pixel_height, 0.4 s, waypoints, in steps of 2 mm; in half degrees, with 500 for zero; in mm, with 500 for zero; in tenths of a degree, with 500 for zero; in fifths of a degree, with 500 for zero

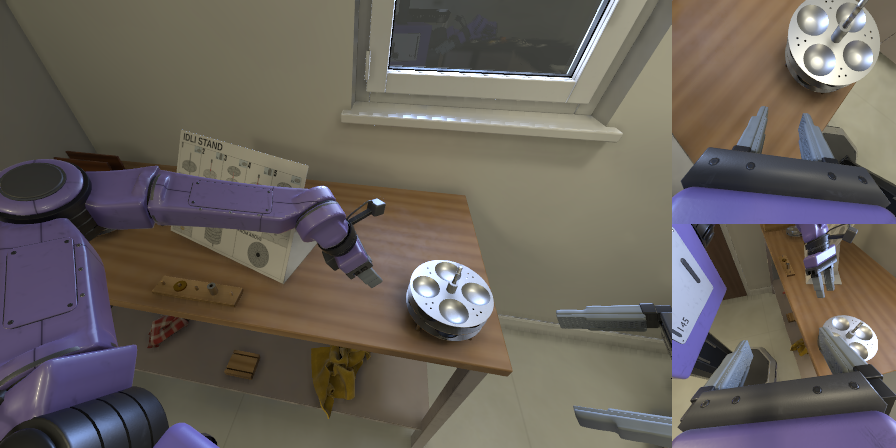R 267 320 132, -76 56 33, 32 -12 94, 94. L 69 468 383, 48 86 16, 29 1 -96, 44. Base. Head 27 41. Camera 1412, 0 66 75, 100 0 0

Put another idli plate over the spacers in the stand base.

R579363546500500500500 L290258464522482522500 B500500500
